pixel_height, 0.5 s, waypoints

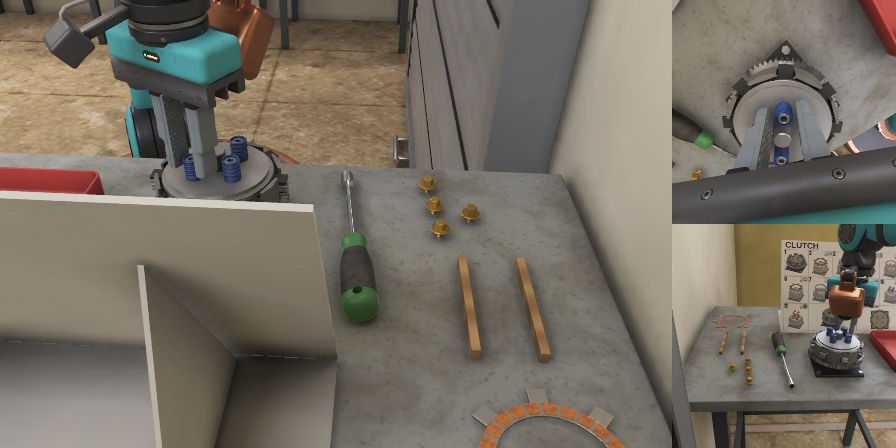R -134 294 485, 0 100 0, -84 0 54, 25. Camera 391, 0 61 79, 100 0 0

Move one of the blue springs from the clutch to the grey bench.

R188148106500500501475
